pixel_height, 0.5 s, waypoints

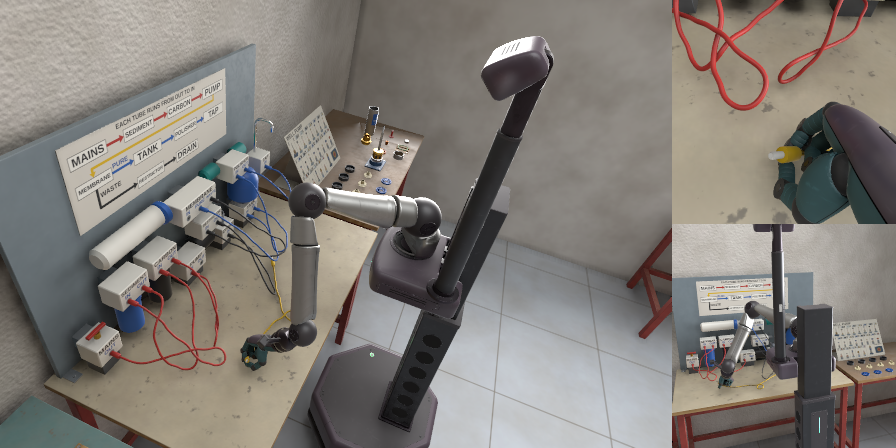R -97 1139 729, -29 88 -37, -65 10 75, 0, tips 16 44 106, 19 52 108, 7 45 62, -10 43 55, -22 42 50. Base. Camera 1161, 9 62 78, 99 -14 0

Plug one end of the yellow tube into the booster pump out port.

R244400027496479500500t508528472i508470469m500500500r500500500l500501500
